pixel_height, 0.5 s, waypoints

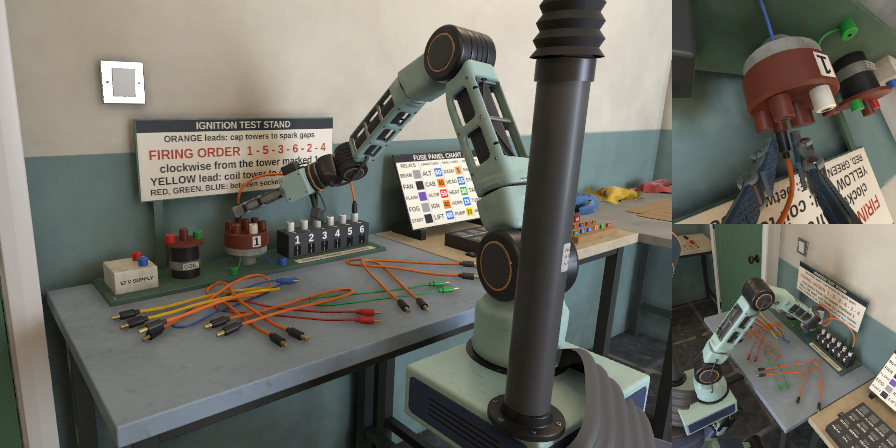R -212 253 1202, -88 43 20, -23 -2 -97, 21. Base. Camera 387, 0 23 97, 100 -2 0

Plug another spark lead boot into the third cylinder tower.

R252202148500500499499
